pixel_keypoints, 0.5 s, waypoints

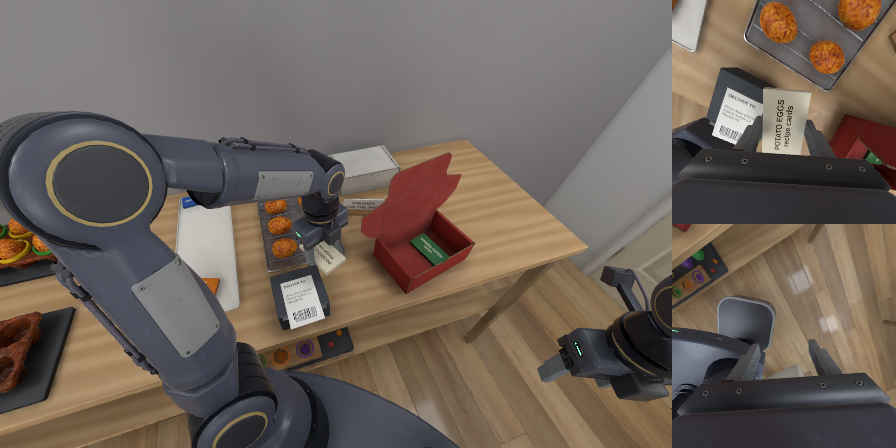R 360 229 420, 3 66 75, 99 6 -9, 70. L -31 63 641, -1 66 75, 75 -49 44, 57. Base. Camera 1527, 0 -66 -75

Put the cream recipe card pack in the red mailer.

R797686500705720500768729500 L540493484546535481521557493
